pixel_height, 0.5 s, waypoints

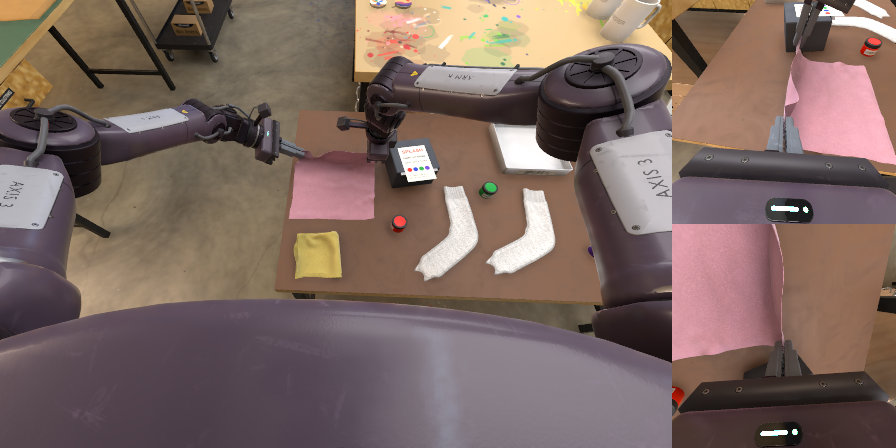R 103 598 514, 1 96 28, 5 -28 96, 2. L -104 602 526, 79 61 10, 6 9 -99, 2. Base. Camera 658, 0 89 45, 100 0 0

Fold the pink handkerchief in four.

R372154061500500500498 L298152056500500500498
